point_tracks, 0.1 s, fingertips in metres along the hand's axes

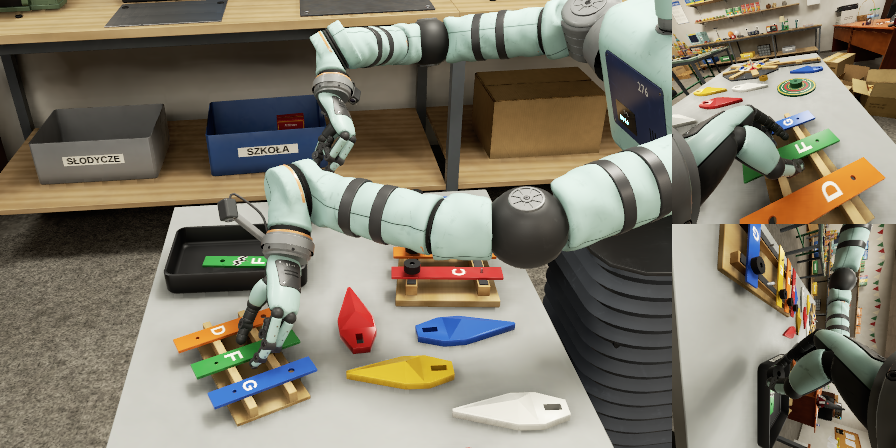R -24 -88 1125, -47 87 18, 51 43 -75, 8, tips 13 24 104, 13 53 105, 5 37 53. L -104 149 851, -50 84 20, -45 -45 77, 21, tips 13 -16 104, 13 -63 106, 5 -37 62. Camera 1395, -4 -85 -52
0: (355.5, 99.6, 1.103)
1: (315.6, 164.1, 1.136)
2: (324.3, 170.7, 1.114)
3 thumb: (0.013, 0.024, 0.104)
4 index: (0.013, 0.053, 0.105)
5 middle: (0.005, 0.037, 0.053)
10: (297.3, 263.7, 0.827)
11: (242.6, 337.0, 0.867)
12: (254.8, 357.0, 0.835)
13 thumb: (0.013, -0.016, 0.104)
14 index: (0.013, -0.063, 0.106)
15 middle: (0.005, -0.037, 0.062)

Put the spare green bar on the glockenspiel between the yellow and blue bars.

0: (355.8, 99.4, 1.103)
1: (317.1, 164.9, 1.132)
2: (323.3, 169.5, 1.117)
3 thumb: (0.014, 0.036, 0.101)
4 index: (0.015, 0.041, 0.101)
10: (296.3, 267.9, 0.829)
11: (243.7, 343.8, 0.864)
12: (252.1, 357.6, 0.842)
13 thumb: (0.013, -0.026, 0.104)
14 index: (0.013, -0.052, 0.106)
15 middle: (0.005, -0.037, 0.063)
